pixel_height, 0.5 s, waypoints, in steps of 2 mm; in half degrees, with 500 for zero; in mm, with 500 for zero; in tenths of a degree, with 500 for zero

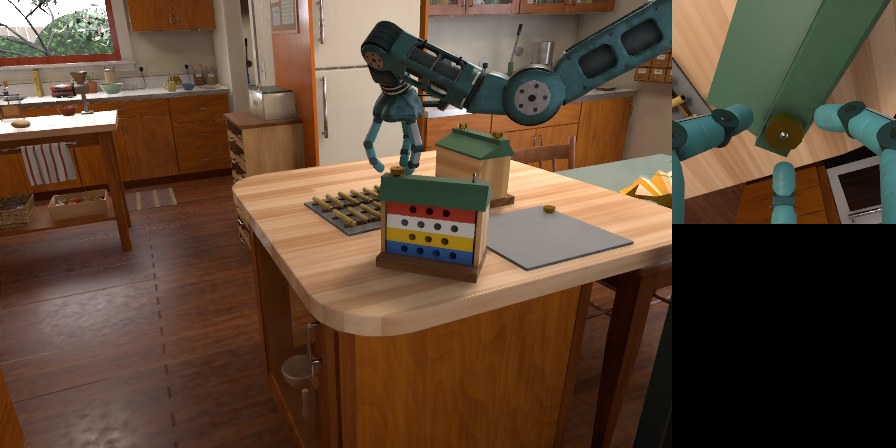R 118 252 962, 0 100 0, -48 0 -88, 52, tips 0 -35 152, 30 17 152, -30 17 152. Base. Camera 1377, -1 37 93, 100 3 0

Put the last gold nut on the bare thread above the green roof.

R397157569502498502507t500496500i504501500m498501500 B500500500
